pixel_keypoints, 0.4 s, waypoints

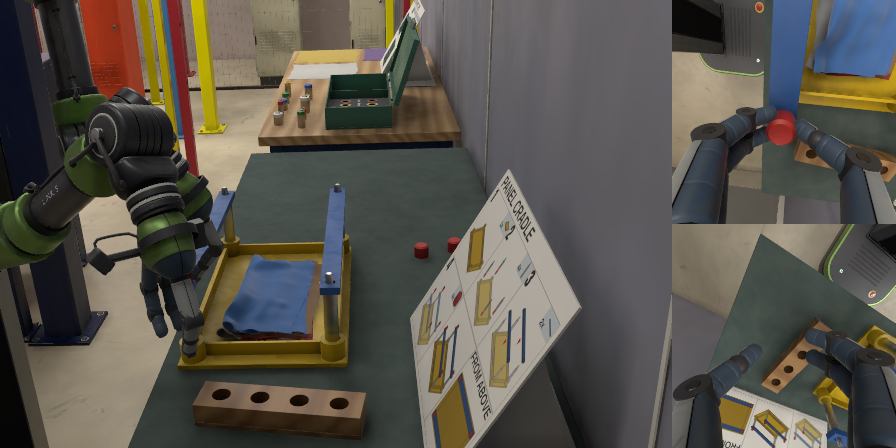R -185 127 900, 5 91 40, -54 -32 78, 41, tips 0 -30 145, 12 29 147, -12 29 146. L -223 70 1128, -3 91 42, 100 4 -3, 16, tips 0 17 143, 12 -15 146, -12 -18 146. Base. Camera 668, -4 -91 -40

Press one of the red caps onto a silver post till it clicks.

R329522501352676503335645499t500500500i500500500m500500500 L344461502356573502343572501t500494498i500505498m500505498 B499501500
